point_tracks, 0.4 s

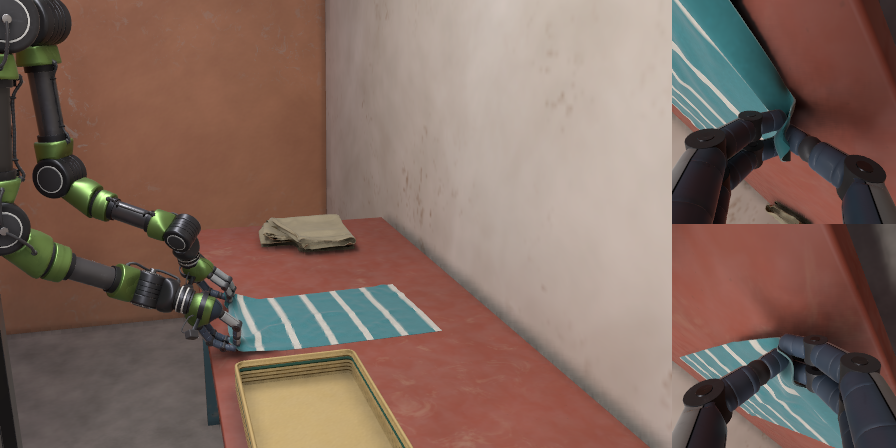R -235 274 1599, 56 70 44, -82 40 41, 0, tips 0 -4 142, 12 5 145, -12 5 145. L -291 196 1867, 65 67 37, -71 36 61, 0, tips 0 4 142, 12 -6 145, -12 -4 144. Base. Camera 1539, 0 -96 -28
0: (199.8, 307.7, 1.546)
1: (236.6, 339.9, 1.595)
2: (230.0, 342.8, 1.603)
3: (0.000, -0.004, 0.142)
4: (0.012, 0.005, 0.145)
5: (-0.012, 0.005, 0.145)
10: (194.9, 267.1, 1.823)
11: (224.9, 296.7, 1.873)
12: (229.4, 294.6, 1.861)
13: (0.000, 0.004, 0.142)
14: (0.012, -0.006, 0.145)
15: (-0.012, -0.004, 0.144)
base: (0.000, 0.000, 0.000)

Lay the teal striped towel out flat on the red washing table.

0: (199.4, 308.1, 1.547)
1: (236.2, 340.3, 1.595)
2: (229.6, 343.1, 1.604)
3: (0.000, 0.011, 0.133)
4: (0.012, -0.008, 0.139)
5: (-0.012, -0.007, 0.138)
10: (194.8, 266.3, 1.829)
11: (224.2, 297.3, 1.873)
12: (228.7, 295.0, 1.861)
13: (0.000, -0.010, 0.134)
14: (0.012, 0.007, 0.138)
15: (-0.012, 0.008, 0.138)
